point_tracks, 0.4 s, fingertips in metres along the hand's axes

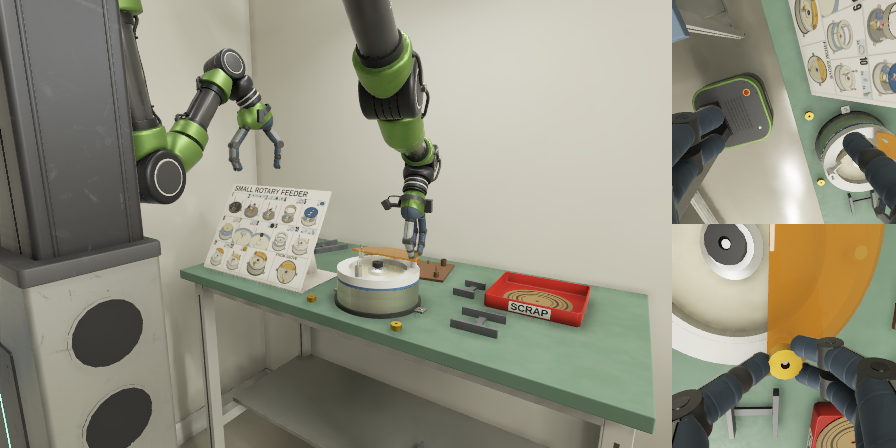R 195 67 1009, 5 97 25, 46 -24 85, 14, tips 0 -17 144, 12 13 146, -12 15 146. L -201 -153 1024, 1 98 20, 84 -11 52, 88, tips 0 53 145, 12 -52 147, -12 -52 147. Base. Camera 409, -1 -98 -20
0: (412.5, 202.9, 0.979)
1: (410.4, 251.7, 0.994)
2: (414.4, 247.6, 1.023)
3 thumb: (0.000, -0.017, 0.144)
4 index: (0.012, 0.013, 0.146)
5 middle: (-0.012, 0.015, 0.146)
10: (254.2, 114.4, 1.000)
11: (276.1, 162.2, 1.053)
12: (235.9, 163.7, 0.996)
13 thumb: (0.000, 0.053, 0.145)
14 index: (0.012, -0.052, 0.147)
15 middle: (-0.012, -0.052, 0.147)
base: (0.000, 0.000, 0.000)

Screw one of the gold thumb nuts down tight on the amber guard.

0: (410.7, 202.5, 0.986)
1: (407.7, 249.8, 1.010)
2: (415.7, 249.3, 1.010)
3 thumb: (0.000, -0.008, 0.141)
4 index: (0.012, 0.007, 0.144)
5 middle: (-0.012, 0.009, 0.144)
10: (254.4, 114.4, 1.000)
11: (276.3, 162.2, 1.053)
12: (235.8, 163.7, 0.996)
13 thumb: (0.000, 0.054, 0.145)
14 index: (0.012, -0.053, 0.147)
15 middle: (-0.012, -0.053, 0.146)
